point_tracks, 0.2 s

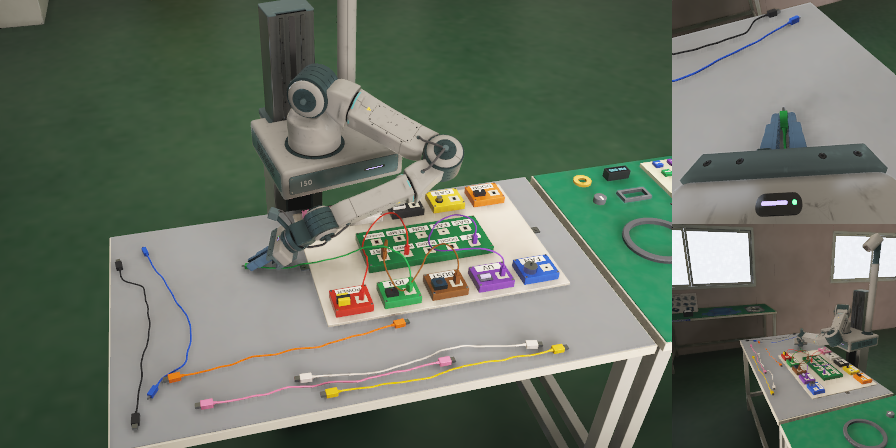R -212 100 1854, -79 46 42, 6 -62 79, 11. Base. Camera 1241, 0 -79 -62
0: (287.7, 241.3, 1.805)
1: (251.2, 266.3, 1.842)
2: (252.9, 258.3, 1.867)
base: (0.000, 0.000, 0.000)

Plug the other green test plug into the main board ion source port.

0: (288.7, 238.1, 1.797)
1: (252.3, 261.9, 1.839)
2: (253.5, 256.7, 1.855)
base: (0.000, 0.000, -0.001)
